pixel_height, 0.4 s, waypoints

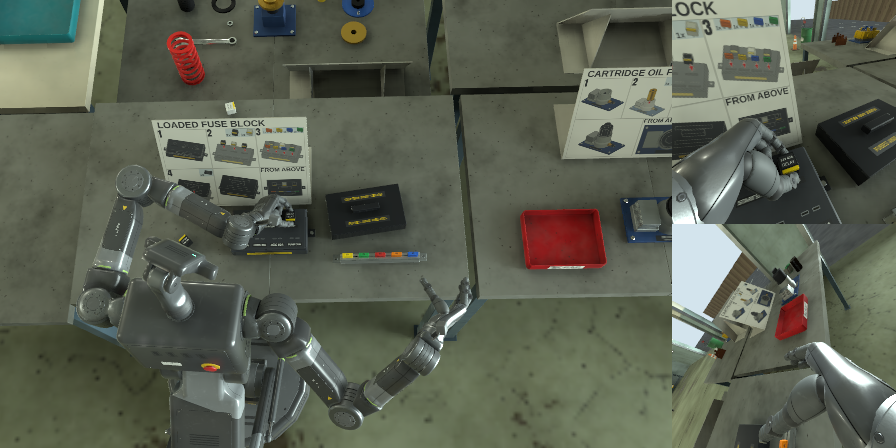R 252 1596 415, -13 24 96, 95 30 6, 96, tips 15 -12 123, 21 106 124, 4 106 125, -13 107 122, -28 104 102. L -165 1716 647, 55 83 0, 2 -1 -100, 16, tips 17 -24 124, 15 -65 126, 7 -45 62, -10 -43 56, -22 -42 51. Base. Camera 1783, -2 94 34, 100 2 0

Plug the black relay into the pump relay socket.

R444281187r500500500 L283211096501500498514t499507500i500489500m500501506r500502504l500501504 B500500500
